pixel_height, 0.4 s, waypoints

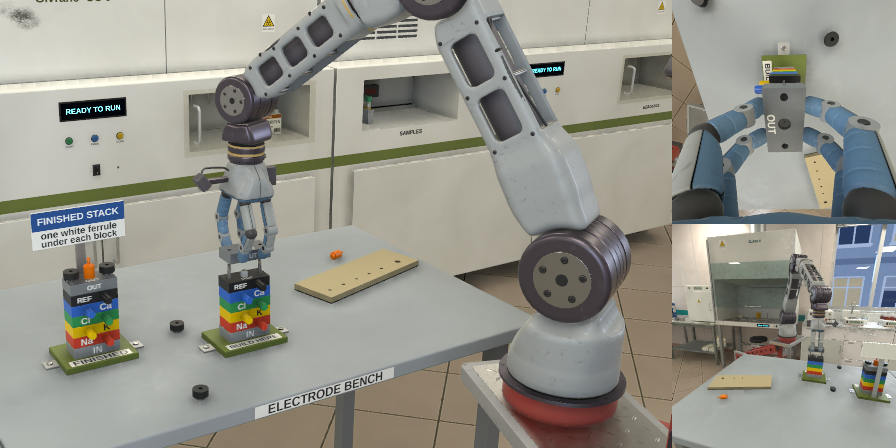R -132 530 1424, -1 100 0, -56 0 83, 34, tips 19 -24 146, 18 26 146, -18 26 146, -18 -25 146. Base. Camera 699, 1 32 95, 100 -3 0

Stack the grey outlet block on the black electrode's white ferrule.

R245255154500500500486t500519493i500472489m500473490r500526491
